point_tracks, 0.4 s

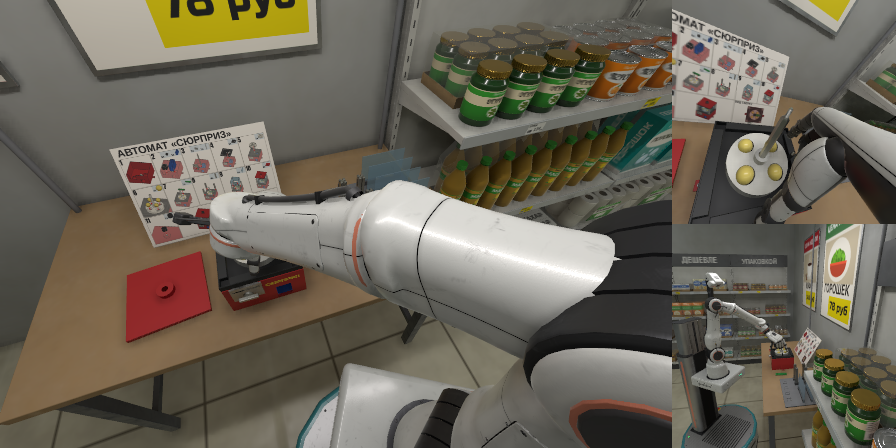R -170 37 699, -16 57 81, 20 -78 59, 99, tips 21 -16 175, 21 148 176, 9 61 105, -14 57 94, -30 55 85. Base. Camera 722, 0 -64 -77
0: (263.4, 208.1, 0.602)
1: (256.7, 258.9, 0.663)
2: (273.5, 219.2, 0.734)
3: (0.021, -0.016, 0.175)
4: (0.021, 0.148, 0.176)
5: (0.009, 0.061, 0.105)
6: (-0.014, 0.057, 0.094)
7: (-0.030, 0.055, 0.085)
base: (0.000, 0.000, 0.000)

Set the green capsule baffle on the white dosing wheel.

0: (267.9, 200.5, 0.591)
1: (262.9, 247.5, 0.661)
2: (275.5, 217.5, 0.715)
3: (0.021, 0.004, 0.177)
4: (0.022, 0.126, 0.178)
6: (-0.014, 0.057, 0.093)
